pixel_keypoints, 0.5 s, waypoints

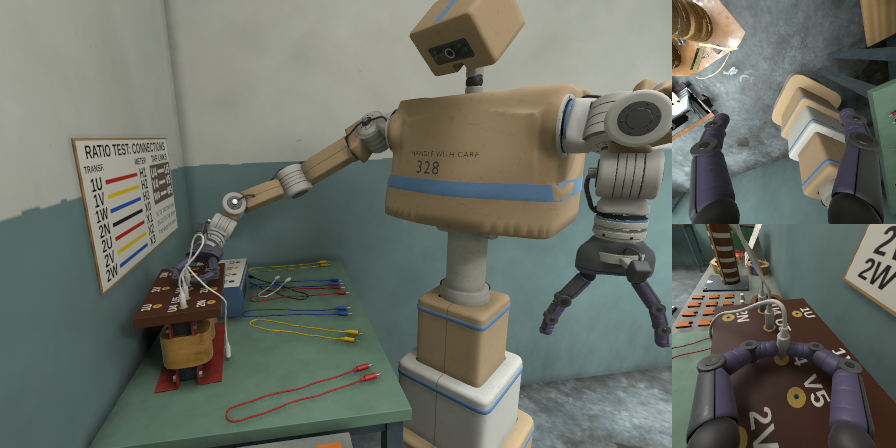R -354 142 869, -11 56 -82, -99 -5 9, 6, tips 0 -13 129, 0 10 130. L 399 161 550, 3 97 24, -96 -4 28, 126, tips 0 75 146, 0 -74 147. Base. Camera 531, -3 -97 -23

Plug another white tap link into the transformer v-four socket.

R370541502355589503347588502t500517489i500475483 L776545500 B500500500
